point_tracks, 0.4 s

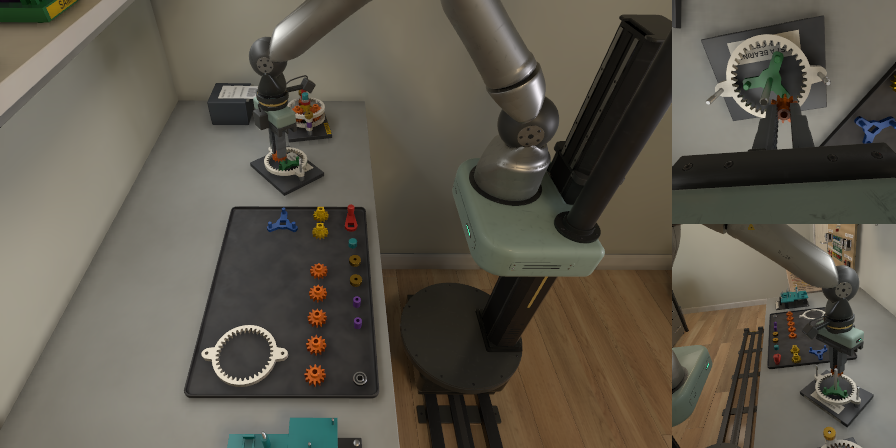R -137 -177 991, 0 71 70, 58 58 -58, 13. Base. Camera 662, 1 -71 -71
0: (272.6, 103.4, 0.907)
1: (274.3, 146.0, 1.001)
2: (281.3, 152.6, 0.982)
base: (0.000, 0.000, 0.000)

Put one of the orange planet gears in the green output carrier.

0: (273.4, 110.3, 0.918)
1: (275.6, 152.3, 1.010)
2: (281.1, 157.7, 0.995)
